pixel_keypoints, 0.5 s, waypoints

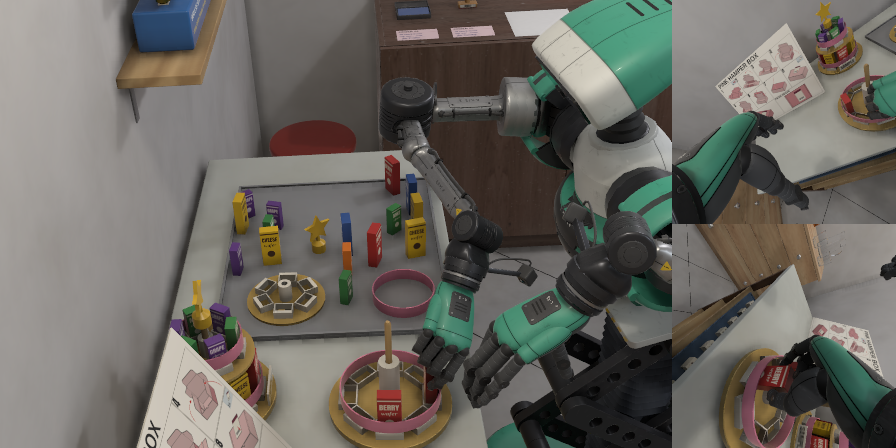R 143 222 1300, -43 75 51, 0 56 -83, 21, tips 19 22 125, 19 73 125, 6 44 74, -10 40 66, -22 39 60. L 221 185 1028, 6 82 57, 99 -13 8, 96, tips 15 12 123, 21 -106 124, 4 -106 125, -13 -107 122, -28 -104 102. Base. Camera 1009, -6 -82 -57

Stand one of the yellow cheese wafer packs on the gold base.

R632630497591696499593728496t497496500i497502500m500500500r500500500l500500500 L687612500 B500500500
